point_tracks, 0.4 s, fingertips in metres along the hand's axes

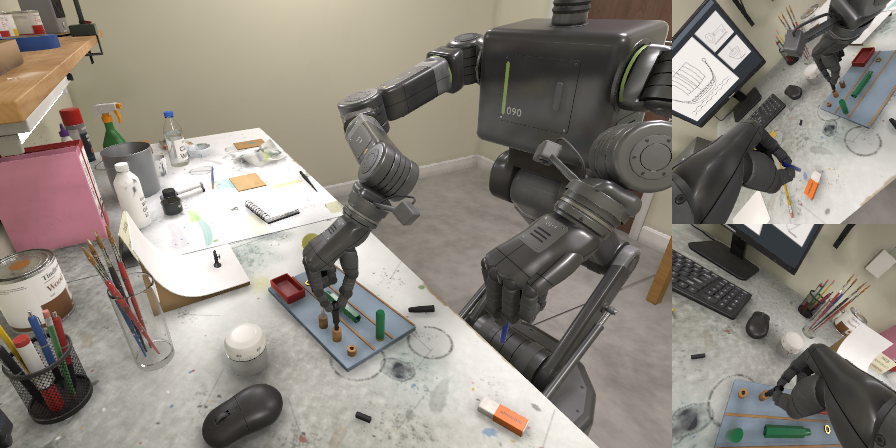R -4 125 659, 7 92 39, -95 17 -25, 0, tips 16 35 124, 16 55 125, 7 45 63, -10 43 56, -22 42 51. L 207 112 503, 4 87 48, 97 -16 20, 0, tips 15 -35 125, 16 -53 126, 7 -44 68, -10 -41 61, -22 -40 55. Base. Camera 511, -4 -88 -48
0: (327.1, 233.0, 0.612)
1: (338.5, 299.9, 0.662)
2: (326.6, 302.6, 0.657)
3 thumb: (0.016, 0.035, 0.124)
4 index: (0.016, 0.055, 0.125)
5 middle: (0.007, 0.045, 0.063)
6 ring: (-0.010, 0.043, 0.056)
7 little: (-0.022, 0.042, 0.051)
10: (522.6, 229.6, 0.445)
11: (512.5, 313.4, 0.505)
12: (497.9, 316.7, 0.501)
13 thumb: (0.015, -0.035, 0.125)
14 index: (0.016, -0.053, 0.126)
15 middle: (0.007, -0.044, 0.068)
16 ring: (-0.010, -0.041, 0.061)
17 little: (-0.022, -0.040, 0.055)
base: (0.000, 0.000, 0.000)

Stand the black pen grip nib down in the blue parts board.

0: (330.9, 237.4, 0.596)
1: (339.6, 301.1, 0.657)
2: (327.6, 303.8, 0.652)
3 thumb: (0.017, 0.043, 0.122)
4 index: (0.018, 0.048, 0.123)
10: (522.6, 229.4, 0.445)
11: (512.4, 313.2, 0.505)
12: (497.9, 316.5, 0.501)
13 thumb: (0.015, -0.042, 0.123)
14 index: (0.018, -0.047, 0.125)
17 little: (-0.021, -0.040, 0.055)
